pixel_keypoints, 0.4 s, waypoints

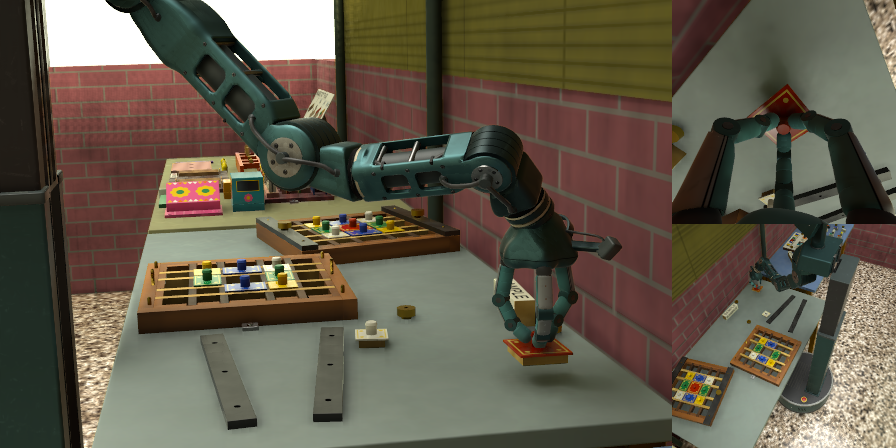R 258 141 1233, 3 98 18, -88 12 -47, 13, tips 0 -16 151, 13 7 150, -13 7 150. Base. Camera 438, -3 -98 -19

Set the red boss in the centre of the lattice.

R612486579617611577610616579t500506497i492496495m507496495 B500500500
